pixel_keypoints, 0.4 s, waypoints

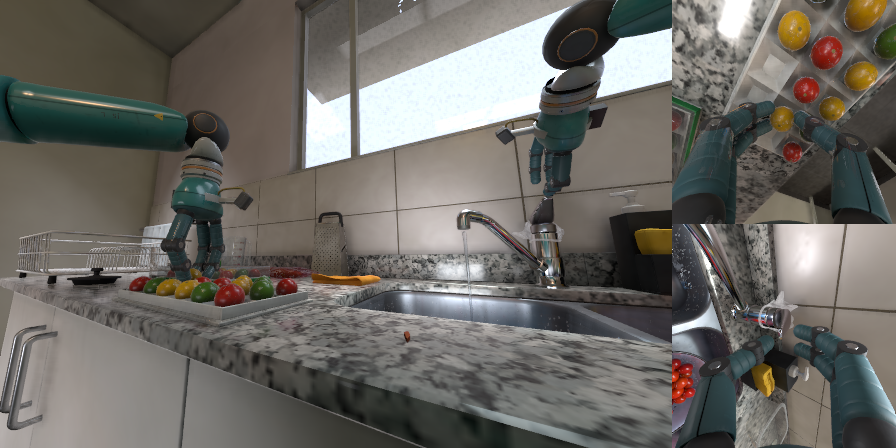R 401 -79 426, 40 67 62, 28 -74 61, 21, tips 0 -20 145, 12 19 147, -12 19 147. L -223 76 348, 0 99 -15, 0 -15 -99, 21, tips 0 19 145, 12 -18 146, -12 -20 146. Base. Head 29 -9. Camera 228, 0 -99 15

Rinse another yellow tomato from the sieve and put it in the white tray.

R722347500711449496705426504t500500500i500500500m500500500 L364463498346577487367573509t500503500i500496500m500496500
